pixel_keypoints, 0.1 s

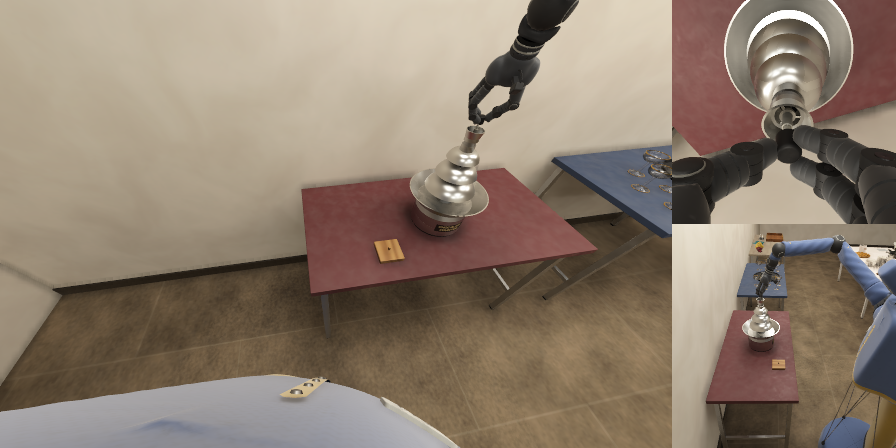R 457 -336 689, 10 38 92, -96 -19 18, 10, tips 0 -16 176, 15 17 178, -15 17 177. Base. Camera 769, 0 -67 -74

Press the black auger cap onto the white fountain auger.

R671279503650337504643336501t500521490i500482492m500484493 B500500500
